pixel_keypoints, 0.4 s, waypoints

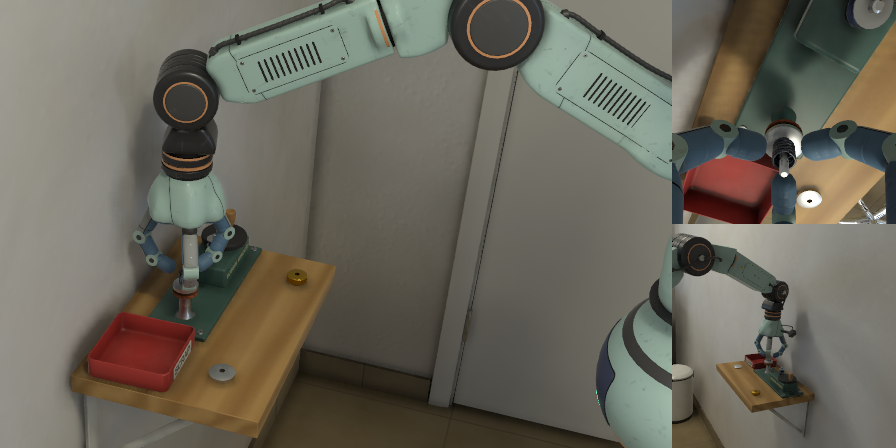R -188 64 1265, -9 86 51, 95 22 -22, 28, tips 0 -22 133, 19 11 133, -19 11 133. Camera 780, 9 -86 -51

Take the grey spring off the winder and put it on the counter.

R351458503338577501361586504t500508500i493496500m506496500
